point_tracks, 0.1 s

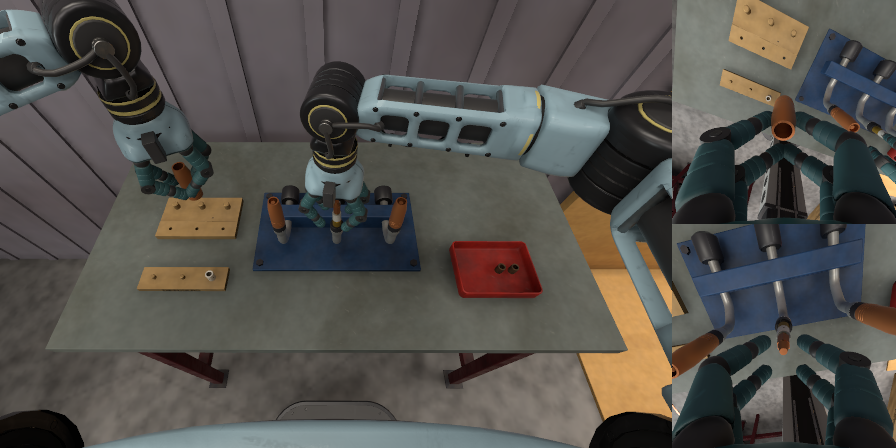R -1 -17 549, 0 54 84, 98 15 -10, 26, tips 18 -21 131, 19 21 131, -19 21 131, -19 -21 131. L -226 -60 482, 0 55 84, 92 -32 21, 16, tips 18 16 129, 19 -16 130, -19 -5 126, -19 5 126. Base. Head 0 57. Camera 635, 0 -55 -84
0: (334.0, 164.4, 0.448)
1: (321.2, 211.3, 0.551)
2: (347.4, 215.3, 0.547)
3: (0.018, -0.021, 0.131)
4: (0.019, 0.021, 0.131)
5: (-0.019, 0.021, 0.131)
6: (-0.019, -0.021, 0.131)
10: (145.0, 117.4, 0.382)
11: (196.8, 179.6, 0.486)
12: (172.4, 186.7, 0.479)
13: (0.018, 0.016, 0.129)
14: (0.019, -0.016, 0.130)
15: (-0.019, -0.005, 0.126)
16: (-0.019, 0.005, 0.126)
base: (0.000, 0.000, 0.000)
head: (0.003, 0.990)

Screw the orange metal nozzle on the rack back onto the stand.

0: (342.5, 163.2, 0.450)
1: (329.4, 217.7, 0.544)
2: (352.8, 207.5, 0.556)
10: (144.9, 117.1, 0.382)
11: (191.7, 180.9, 0.485)
12: (177.4, 185.0, 0.480)
13: (0.019, -0.012, 0.113)
14: (0.019, 0.026, 0.098)
15: (-0.019, 0.024, 0.104)
16: (-0.019, -0.024, 0.103)
